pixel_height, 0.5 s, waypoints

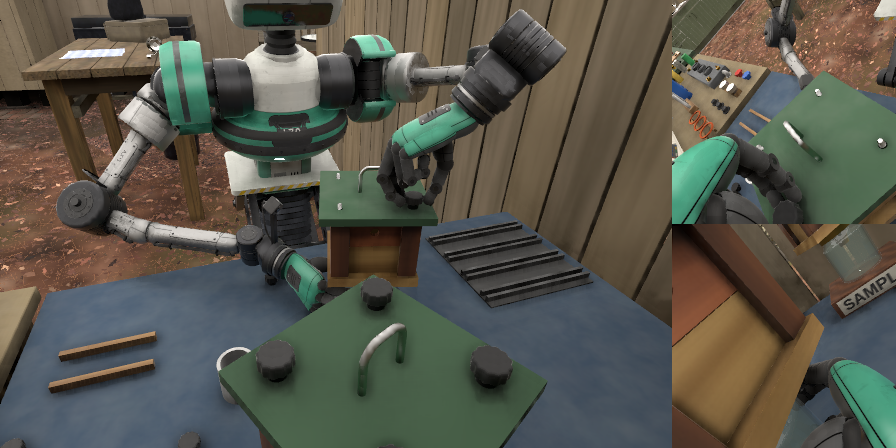R 49 455 558, 97 21 13, 13 0 -99, 79, tips 15 -3 124, 24 91 126, 6 91 125, -10 43 56, -22 42 51. L 110 259 514, 1 100 0, 99 -1 -12, 23, tips 14 -26 124, 25 -62 126, 6 -65 126, -10 -42 56, -22 -42 51. Base. Camera 513, 0 51 86, 100 0 0

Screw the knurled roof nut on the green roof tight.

R362282058500500500485t501536499i499483500m500483498r500499500l501499501 L412194255500374501510t500503500i499491499m500494499r500500506l500503505 B500500500
